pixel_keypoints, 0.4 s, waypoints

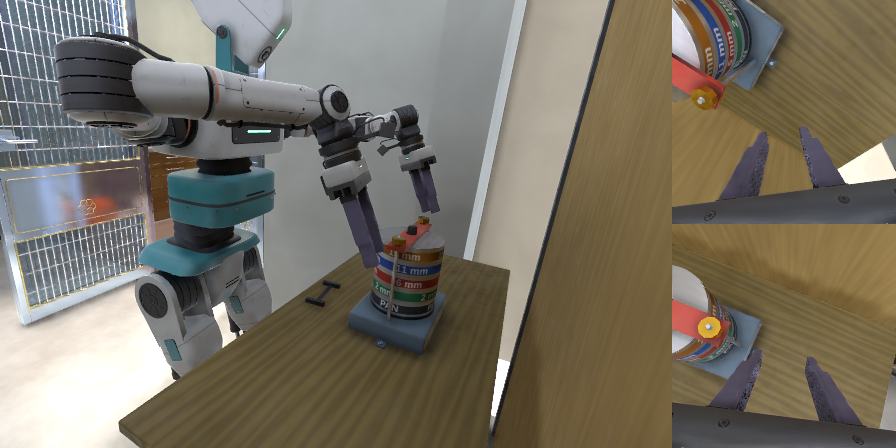R 67 51 605, 32 93 18, -27 27 -93, 60. L 265 -45 961, 31 94 13, -21 -7 98, 44. Base. Camera 1224, 7 -95 -30

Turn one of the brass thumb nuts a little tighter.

done
